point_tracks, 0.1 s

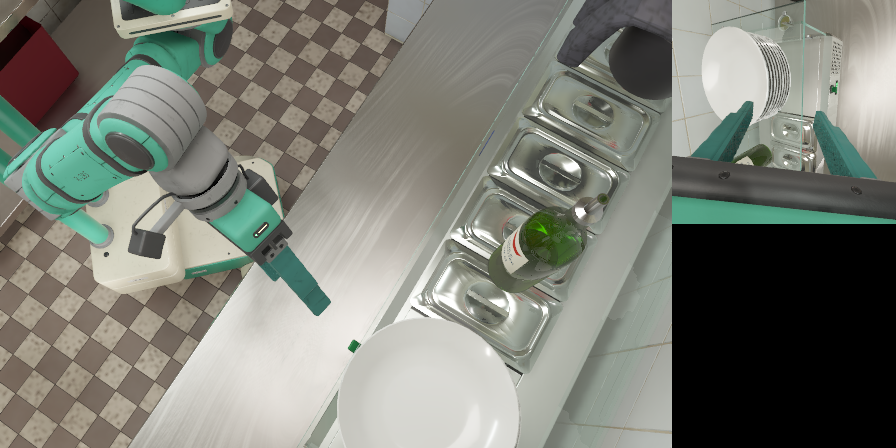R -48 73 703, 41 60 68, -61 -37 70, 80. Camera 1357, 0 -29 -96
0: (242.7, 223.4, 0.621)
1: (319.3, 303.2, 0.669)
2: (272.4, 266.1, 0.738)

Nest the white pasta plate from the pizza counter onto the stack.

done
